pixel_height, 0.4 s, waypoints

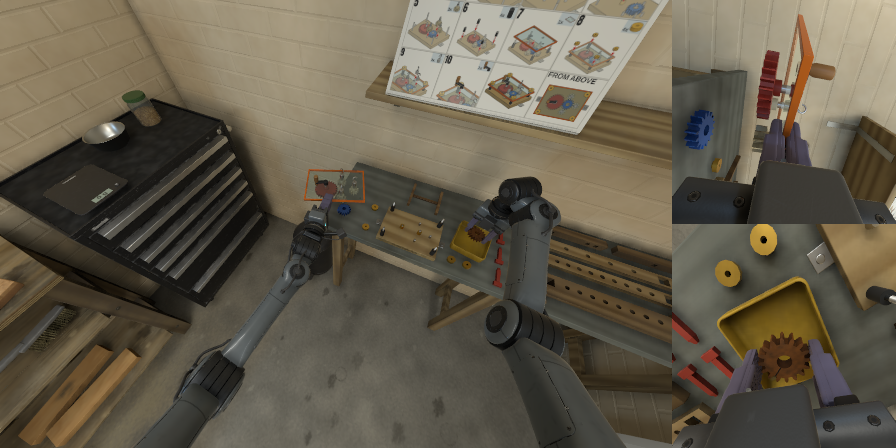R 476 643 395, 0 100 0, -64 0 77, 52. L -25 593 505, 30 0 95, 0 -100 0, 6. Base. Head 0 56. Camera 708, 0 83 56, 100 0 0

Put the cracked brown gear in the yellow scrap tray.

R471239025500500500488 L328198116501500500494 B500500500
